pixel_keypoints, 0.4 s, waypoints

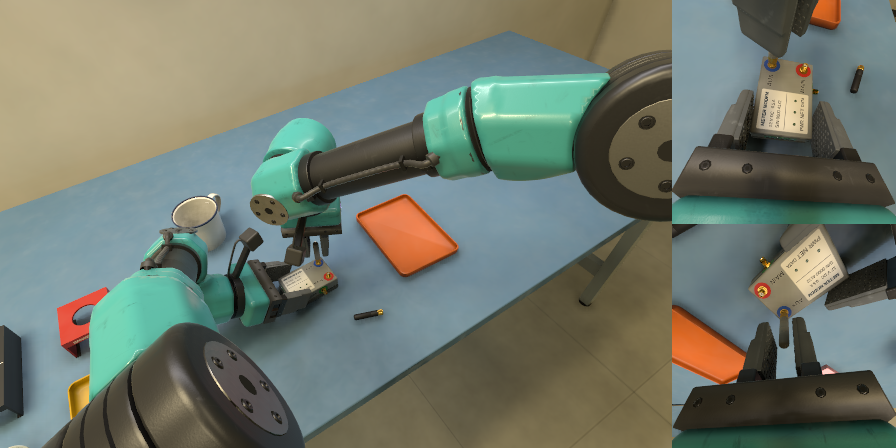R -35 35 683, 7 68 73, -100 7 3, 20. L -76 105 686, 78 -6 62, 53 60 -60, 60. Camera 599, -6 -69 -73

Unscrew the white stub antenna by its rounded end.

R472452500484531498473528503 L390607499465610504446569495
